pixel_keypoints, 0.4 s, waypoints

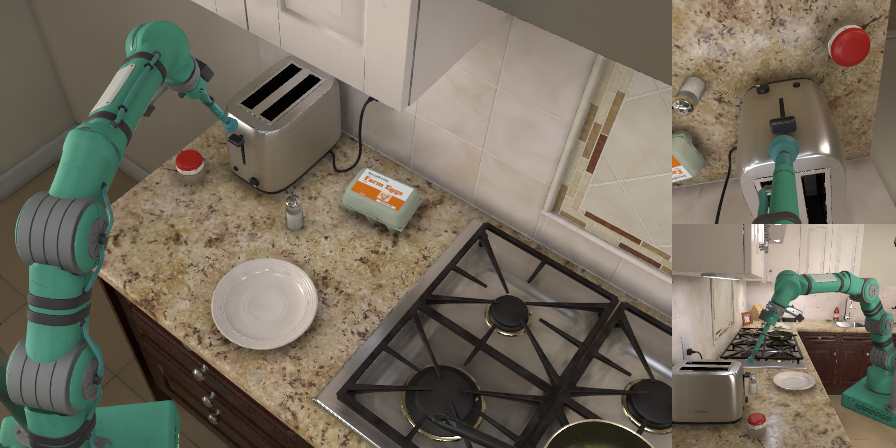R -215 -202 1508, 27 29 92, -78 -49 39, 40. Camera 1264, 0 -61 -79

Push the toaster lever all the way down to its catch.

R371316503406365503385345503
